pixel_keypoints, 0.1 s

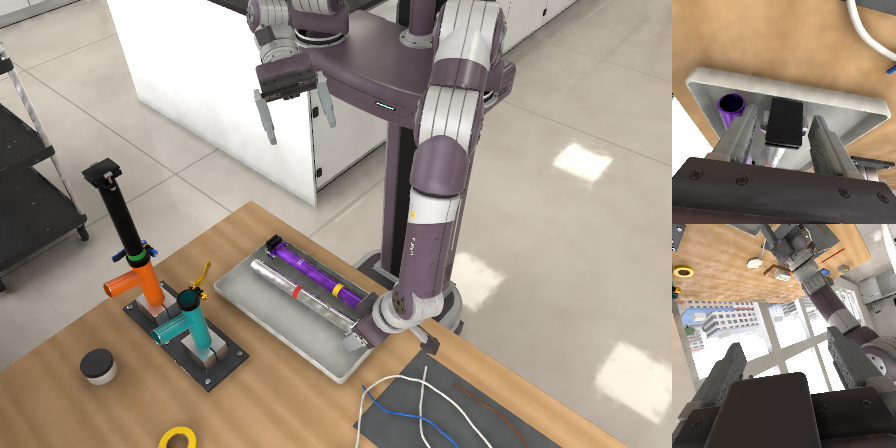R -59 -164 918, 28 93 -24, 96 -28 4, 94. L 46 203 1026, -36 39 85, -65 55 -53, 59. Base. Camera 899, -3 -71 -70

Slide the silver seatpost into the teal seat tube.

R446264500433368500497341500 L549635505509680505535639505 B500500500
